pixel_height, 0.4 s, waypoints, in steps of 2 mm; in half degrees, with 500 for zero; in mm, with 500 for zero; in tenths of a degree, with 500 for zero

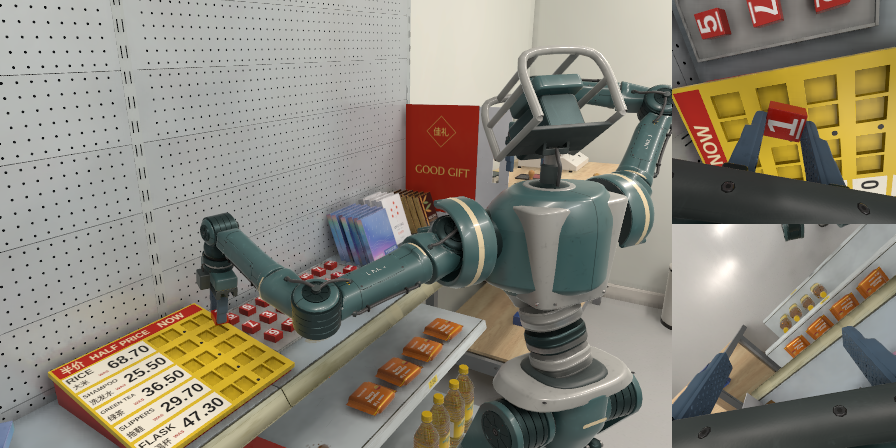R 522 299 1431, 0 100 0, -93 0 -38, 110. L -282 529 1052, -14 98 15, 48 20 -85, 35. Base. Camera 1561, -1 30 95, 100 4 0

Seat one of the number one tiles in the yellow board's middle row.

R526164631 L191335515502459505490 B500500500
